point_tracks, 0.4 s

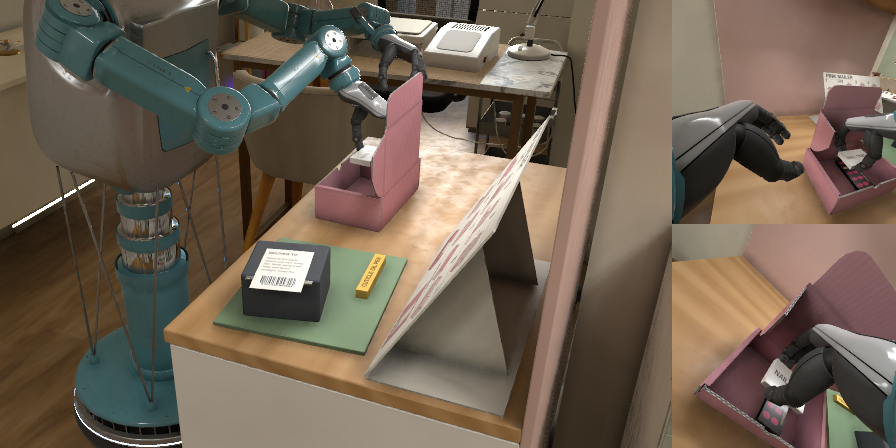R 76 -153 1488, -1 89 46, 90 21 -38, 39, tips 15 18 124, 21 72 125, 4 72 125. L 133 -303 1606, -21 91 -36, -92 -6 39, 41, tips 15 -19 125, 21 -75 126, 5 -74 125. Base. Camera 1486, 1 -88 -47
0: (375.2, 89.5, 1.433)
1: (359.5, 144.7, 1.500)
2: (386.6, 149.8, 1.477)
3: (0.015, 0.018, 0.124)
4: (0.021, 0.072, 0.125)
5: (0.004, 0.072, 0.125)
10: (405.7, 38.7, 1.649)
11: (382.9, 84.0, 1.618)
12: (409.4, 83.5, 1.594)
13: (0.015, -0.019, 0.125)
14: (0.021, -0.075, 0.126)
15: (0.005, -0.074, 0.125)
base: (0.000, 0.000, 0.000)

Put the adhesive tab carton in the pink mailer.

0: (380.6, 87.5, 1.452)
1: (368.3, 142.6, 1.517)
2: (388.7, 146.3, 1.500)
3: (0.016, 0.032, 0.122)
4: (0.020, 0.064, 0.123)
5: (0.004, 0.066, 0.124)
10: (405.7, 38.7, 1.649)
11: (382.8, 84.1, 1.617)
12: (409.4, 83.6, 1.594)
15: (0.005, -0.075, 0.125)
